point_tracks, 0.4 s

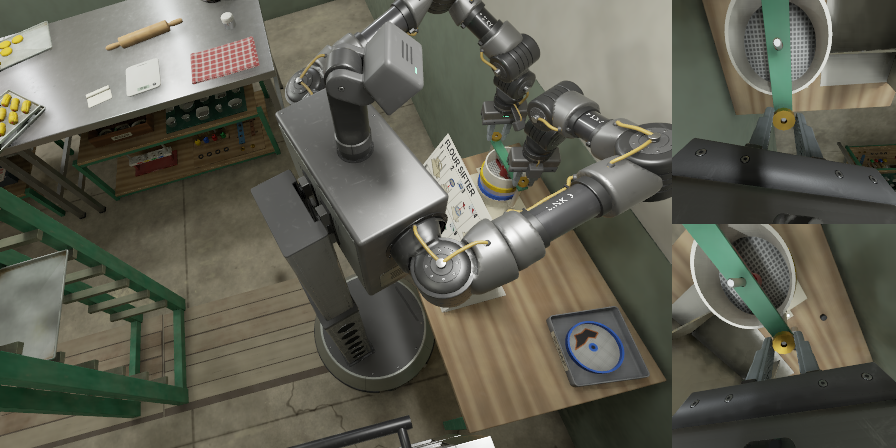R 512 -117 1059, 16 47 87, 98 4 -20, 29. L 473 -260 1141, 15 47 87, -99 2 17, 29. Base. Camera 1154, -15 -47 -87
0: (535.0, 152.5, 0.954)
1: (512.7, 180.0, 1.063)
2: (531.8, 180.3, 1.054)
10: (505.0, 104.7, 1.036)
11: (486.9, 135.0, 1.145)
12: (504.4, 134.2, 1.137)
base: (0.000, 0.000, 0.000)

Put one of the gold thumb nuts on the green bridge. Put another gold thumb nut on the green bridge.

0: (534.8, 152.7, 0.956)
1: (511.4, 174.4, 1.074)
2: (532.7, 186.2, 1.047)
10: (504.7, 105.2, 1.039)
11: (485.5, 130.5, 1.156)
12: (505.4, 139.6, 1.130)
